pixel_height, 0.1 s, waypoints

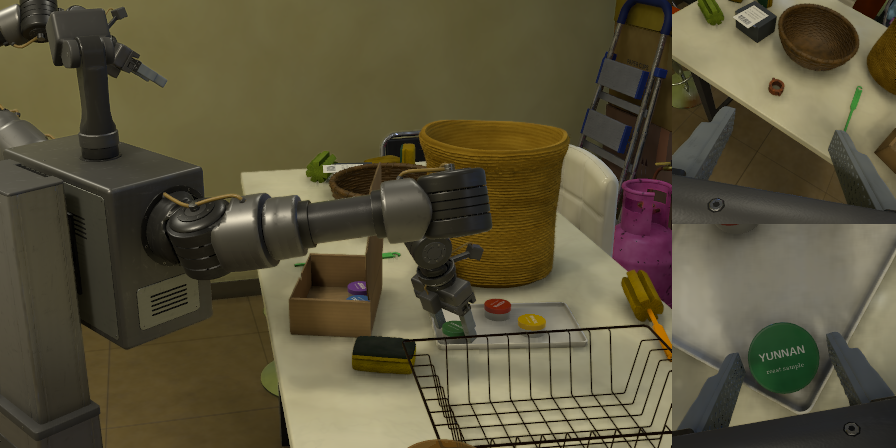R 210 772 1565, 29 92 25, 64 0 -77, 68. L -415 380 2045, 67 60 42, 54 0 -84, 78. Base. Camera 800, -1 34 94, 100 2 0

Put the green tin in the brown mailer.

R454327028499500499475 L152077420500501501500 B500500500
